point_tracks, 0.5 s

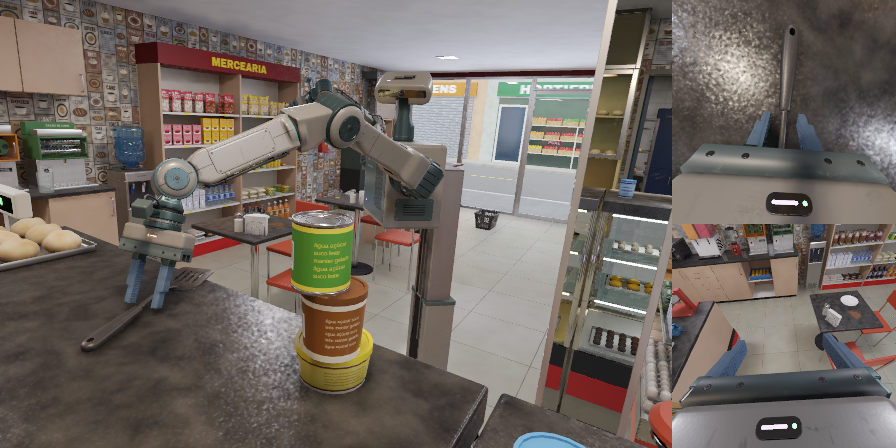R -200 -492 1903, -73 33 61, 58 -18 79, 110. L -325 127 722, -20 97 -12, -98 -18 12, 37. Camera 337, 5 -97 -24
0: (308.8, 99.6, 1.830)
1: (280.4, 112.7, 1.851)
2: (299.7, 113.4, 1.955)
10: (160.7, 228.6, 0.736)
11: (128.1, 294.1, 0.726)
12: (159.1, 300.9, 0.719)

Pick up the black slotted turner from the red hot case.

0: (309.5, 99.6, 1.832)
1: (281.1, 112.7, 1.853)
2: (300.4, 113.5, 1.957)
10: (162.3, 230.9, 0.738)
11: (129.5, 296.3, 0.727)
12: (160.5, 303.2, 0.720)
